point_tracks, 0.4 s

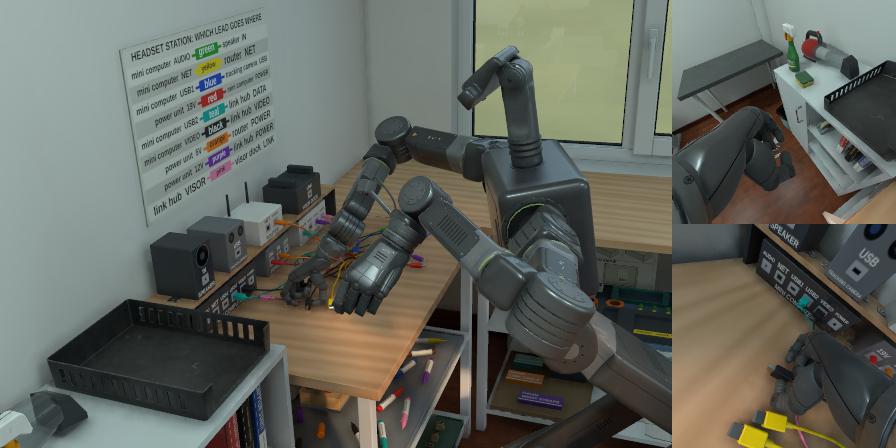R -74 204 1909, 4 98 22, -99 1 13, 17, tips 18 25 107, 17 70 108, 6 43 74, -10 40 66, -21 39 59. L 21 142 1334, -29 77 57, 56 -34 75, 7, tips 17 -31 107, 18 -62 108, 6 -43 74, -10 -40 66, -22 -39 60. Base. Camera 907, -6 -92 -38
0: (302.3, 259.2, 1.883)
1: (312.1, 306.9, 1.907)
2: (297.1, 306.8, 1.912)
3: (0.018, 0.025, 0.107)
4: (0.017, 0.070, 0.108)
5: (0.006, 0.043, 0.074)
6: (-0.010, 0.040, 0.066)
7: (-0.021, 0.039, 0.059)
10: (369.6, 254.1, 1.265)
11: (351.8, 303.7, 1.343)
12: (343.2, 310.4, 1.324)
13: (0.017, -0.031, 0.107)
14: (0.018, -0.062, 0.108)
15: (0.006, -0.043, 0.074)
16: (-0.010, -0.040, 0.066)
17: (-0.022, -0.039, 0.060)
base: (0.000, 0.000, 0.000)

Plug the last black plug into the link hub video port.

0: (299.2, 255.8, 1.880)
1: (309.0, 303.7, 1.904)
2: (293.9, 303.5, 1.909)
3: (0.018, 0.024, 0.107)
6: (-0.011, 0.040, 0.066)
10: (369.7, 254.2, 1.265)
11: (351.9, 303.8, 1.343)
12: (343.2, 310.4, 1.324)
14: (0.017, -0.063, 0.107)
15: (0.006, -0.044, 0.074)
16: (-0.010, -0.040, 0.067)
